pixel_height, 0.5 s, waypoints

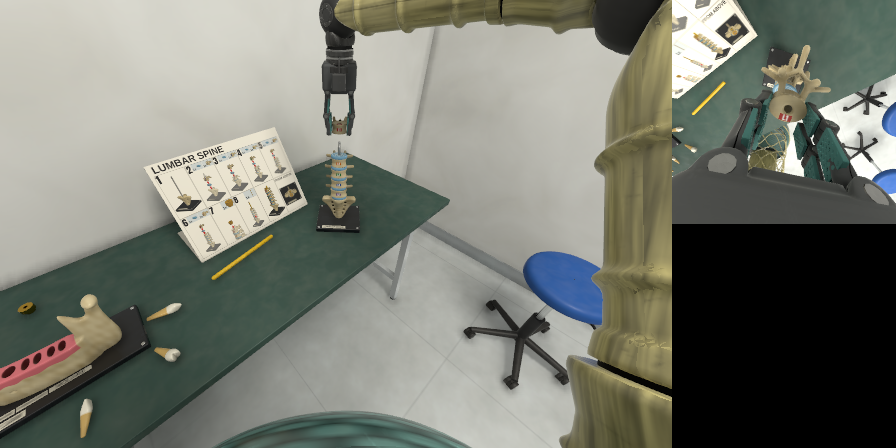R 9 238 693, 0 100 -1, 100 0 -5, 40. Base. Head -6 40. Camera 582, 0 65 76, 100 0 0

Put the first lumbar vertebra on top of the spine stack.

R338138309500498501490 B500500500
